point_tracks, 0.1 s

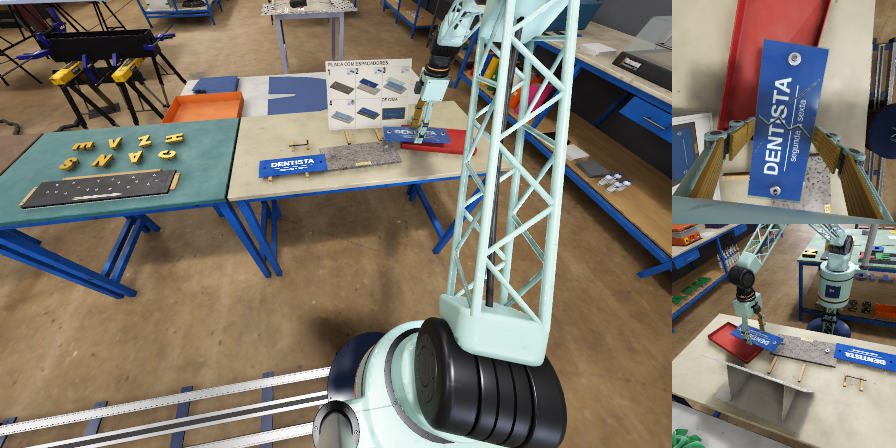R 375 -431 1042, -1 58 81, -4 81 -58, 109. Base. Camera 1565, 0 -58 -82
0: (424.2, 104.3, 0.945)
1: (413.3, 122.8, 1.080)
2: (417.9, 138.6, 1.005)
base: (0.000, 0.000, 0.000)

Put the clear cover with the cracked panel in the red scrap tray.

0: (433.4, 102.8, 0.951)
1: (422.4, 121.9, 1.083)
2: (426.1, 136.1, 1.016)
